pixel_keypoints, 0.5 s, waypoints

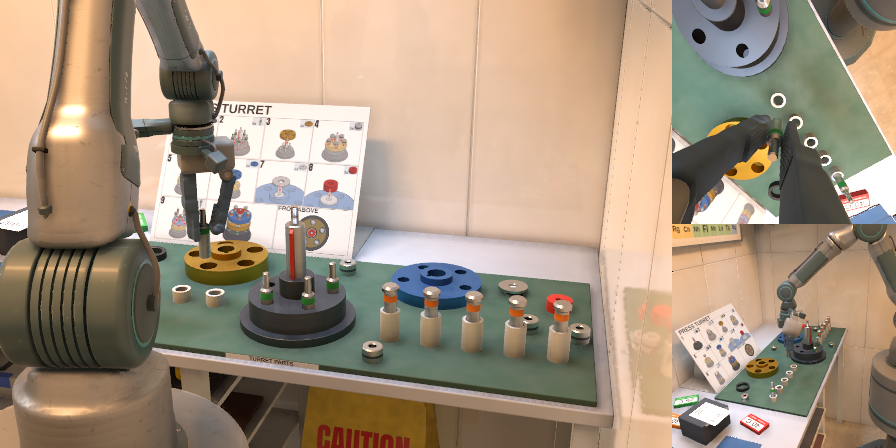R -219 12 1236, -1 94 34, -94 11 -33, 18. Base. Camera 556, -1 -94 -34

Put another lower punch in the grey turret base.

R462414478471522478454526478 B500500500
